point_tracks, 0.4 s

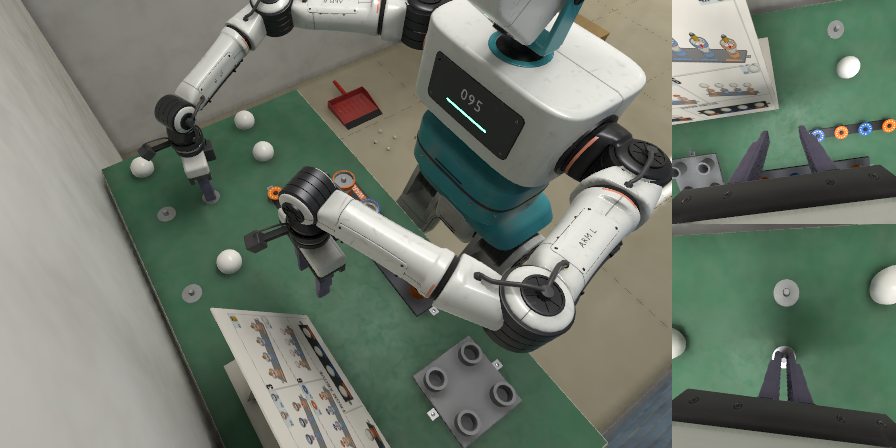R -316 -78 1025, -1 53 85, -37 -79 49, 10. L -41 99 765, -2 53 85, -54 -72 44, 54. Base. Camera 848, 1 -53 -85
0: (194.9, 160.0, 0.923)
1: (209.7, 196.4, 1.018)
2: (207.0, 187.3, 1.032)
10: (310.5, 244.9, 0.663)
11: (302.7, 260.9, 0.781)
12: (323.4, 291.8, 0.749)
base: (0.000, 0.000, 0.000)

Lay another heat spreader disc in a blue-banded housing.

0: (194.4, 158.8, 0.920)
1: (208.8, 193.9, 1.017)
2: (207.0, 187.8, 1.027)
